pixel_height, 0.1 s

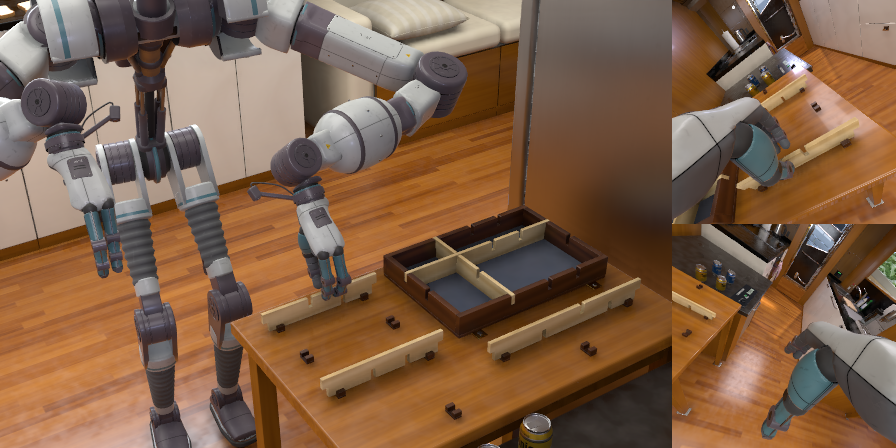R -431 843 1377, 0 100 0, 41 0 -91, 119, tips 21 -14 152, 30 130 154, 6 130 155. L -60 1060 1549, 3 100 -4, -52 5 85, 24, tips 21 -35 153, 29 -79 155, 6 -80 155. Base. Camera 1123, -2 51 86, 100 3 0

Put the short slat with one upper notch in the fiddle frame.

R101243281 L324294041500500500493t500496500i500505500m500505500 B500500500
